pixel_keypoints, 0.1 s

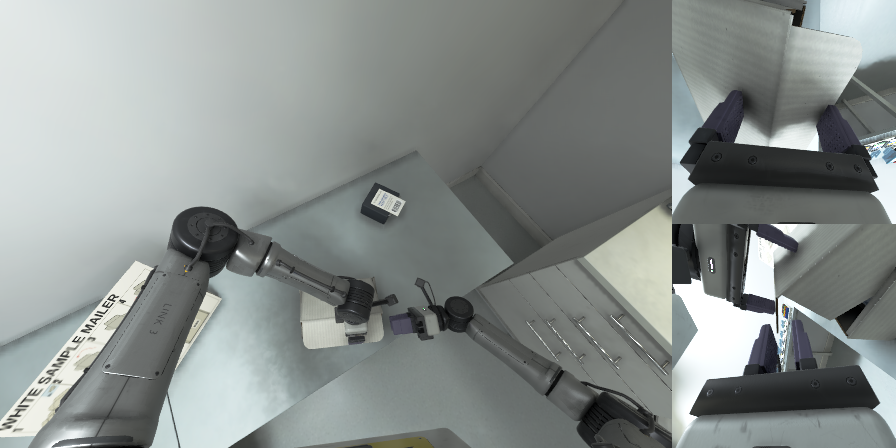R 166 280 684, -98 18 2, 3 7 100, 22. L 47 269 681, 2 57 82, 9 81 -57, 92. Base. Head -6 66. Camera 912, 0 -41 -91

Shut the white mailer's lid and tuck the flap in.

R606606486565633489562617528 L518624501519673504513615497 B500500500 E501500
